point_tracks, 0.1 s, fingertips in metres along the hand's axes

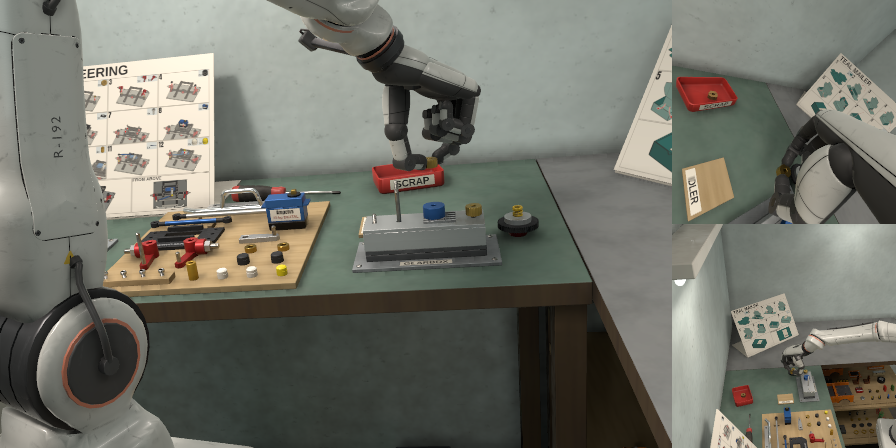R 140 -81 1051, 14 93 34, 83 -30 47, 5, tips 24 47 154, 25 84 157, 9 64 89, -14 61 80, -31 60 72. Base. Camera 400, -11 -93 -34
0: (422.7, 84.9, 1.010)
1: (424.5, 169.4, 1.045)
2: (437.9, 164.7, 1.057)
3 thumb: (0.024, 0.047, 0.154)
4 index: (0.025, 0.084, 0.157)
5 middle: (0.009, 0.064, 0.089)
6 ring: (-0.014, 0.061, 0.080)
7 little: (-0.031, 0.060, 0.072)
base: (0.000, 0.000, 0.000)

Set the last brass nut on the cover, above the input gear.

0: (415.4, 83.2, 0.998)
1: (418.6, 168.3, 1.034)
2: (427.4, 164.3, 1.047)
3 thumb: (0.025, 0.054, 0.152)
4 index: (0.026, 0.077, 0.154)
5 middle: (0.009, 0.063, 0.090)
